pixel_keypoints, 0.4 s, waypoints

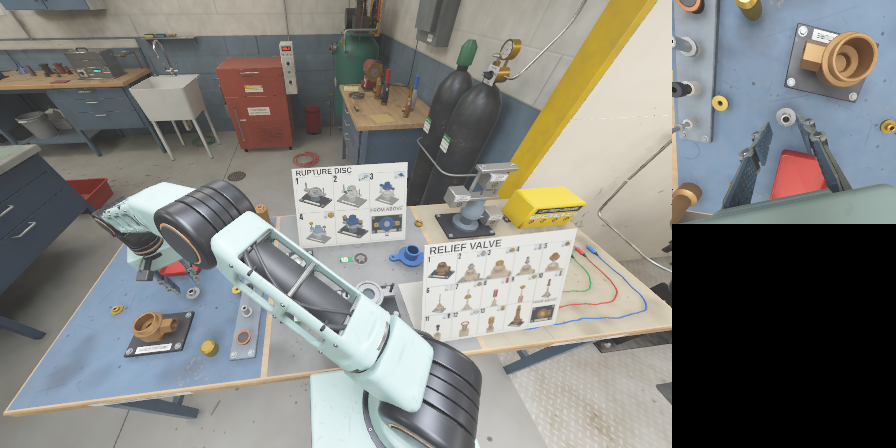R -459 180 683, 1 70 71, -83 40 -39, 44. Base. Camera 1576, 0 -70 -72

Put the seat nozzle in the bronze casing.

R328554507361581506338596506 B500500500
